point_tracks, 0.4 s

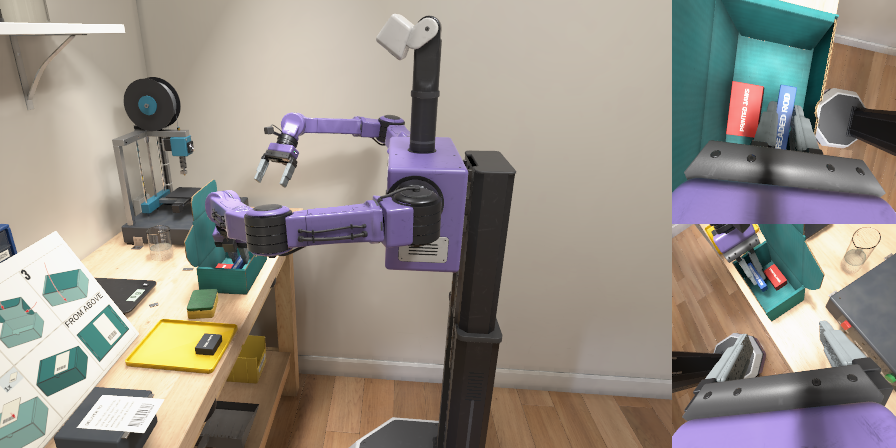R -209 -141 1548, -34 91 -25, -85 -19 49, 94. L -274 97 1381, 7 68 73, 99 3 -12, 21. Base. Camera 670, -1 -93 -37
0: (283.8, 146.8, 1.577)
1: (284.1, 181.7, 1.520)
2: (256.4, 176.6, 1.576)
10: (230.1, 228.8, 1.294)
11: (246.5, 257.2, 1.379)
12: (232.6, 256.6, 1.384)
base: (0.000, 0.000, 0.000)

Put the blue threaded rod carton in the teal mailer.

10: (231.2, 242.3, 1.308)
11: (248.6, 269.7, 1.393)
12: (232.1, 268.9, 1.399)
